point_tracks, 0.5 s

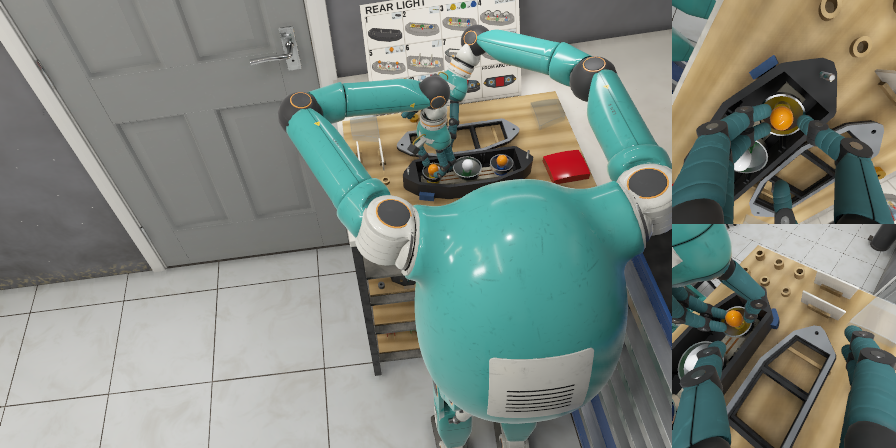R 234 -245 1556, -43 82 38, -62 -57 53, 126, tips 0 -75 146, 12 74 147, -12 74 147. L 241 -144 1526, 12 61 79, -66 -54 52, 28, tips 0 23 146, 12 -22 147, -12 -22 147. Base. Camera 2099, -12 -60 -79
0: (451.4, 83.0, 1.510)
1: (448.7, 140.5, 1.517)
2: (407.9, 112.3, 1.595)
3: (0.000, -0.075, 0.146)
4: (0.012, 0.074, 0.147)
5: (-0.012, 0.074, 0.147)
10: (432.4, 129.8, 1.431)
11: (425.1, 160.3, 1.538)
12: (439.6, 169.8, 1.513)
13: (0.000, 0.023, 0.146)
14: (0.012, -0.022, 0.147)
15: (-0.012, -0.022, 0.147)
base: (0.000, 0.000, 0.000)

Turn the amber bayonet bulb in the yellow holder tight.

0: (451.4, 82.9, 1.511)
1: (448.6, 140.5, 1.517)
2: (407.9, 112.3, 1.595)
10: (433.5, 129.6, 1.435)
11: (430.2, 162.8, 1.534)
12: (436.2, 166.7, 1.524)
13: (0.000, 0.002, 0.137)
14: (0.012, -0.005, 0.141)
15: (-0.012, -0.005, 0.142)
